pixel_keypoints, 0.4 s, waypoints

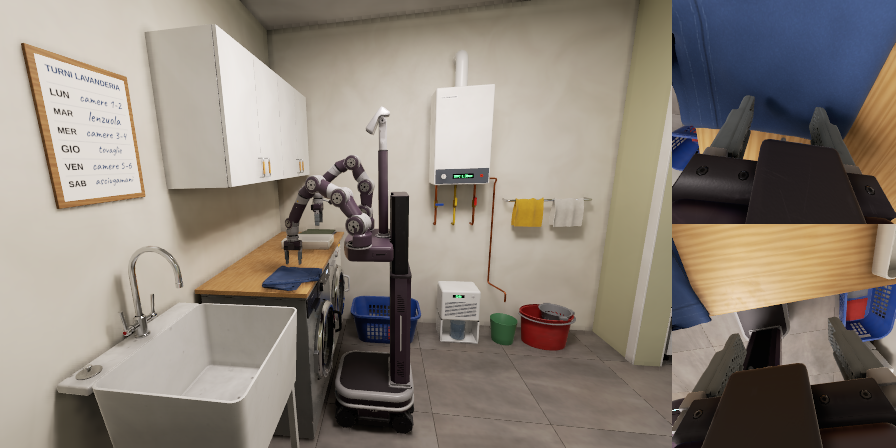R -110 -12 1935, 3 98 20, 15 -20 97, 94. L -240 215 1702, 2 99 13, -98 0 18, 64. Base. Camera 1484, -3 -98 -19

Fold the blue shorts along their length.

R481468500 L435530483430563474445561475
